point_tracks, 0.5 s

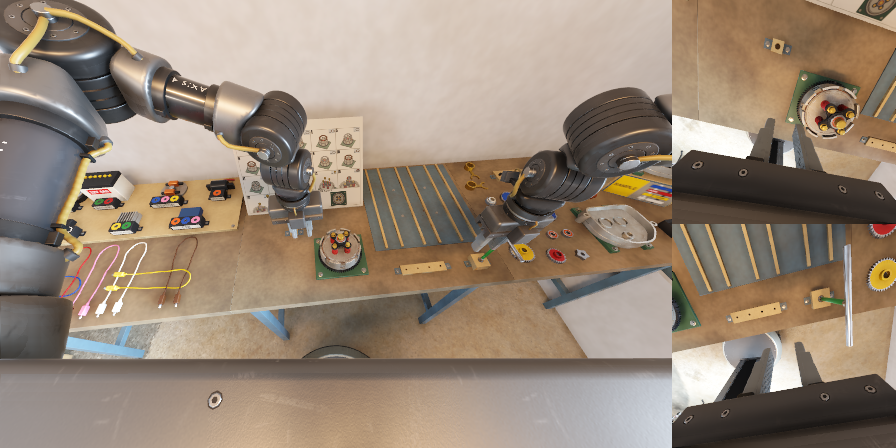R 344 48 515, 0 58 81, 99 -9 7, 30. L -86 20 567, 0 58 82, 99 -11 8, 26. Base. Head 0 54. Camera 639, 0 -58 -81
0: (519.7, 211.2, 0.417)
1: (474.1, 244.9, 0.513)
2: (494.8, 242.7, 0.517)
10: (293.8, 199.3, 0.469)
11: (310.0, 229.7, 0.569)
12: (291.7, 231.8, 0.565)
base: (0.000, 0.000, 0.000)
head: (-0.001, 0.948)

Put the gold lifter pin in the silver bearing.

0: (519.9, 211.4, 0.417)
1: (474.3, 245.0, 0.513)
2: (494.9, 242.8, 0.517)
10: (222.6, 204.8, 0.442)
11: (252.6, 235.6, 0.542)
12: (232.9, 238.4, 0.537)
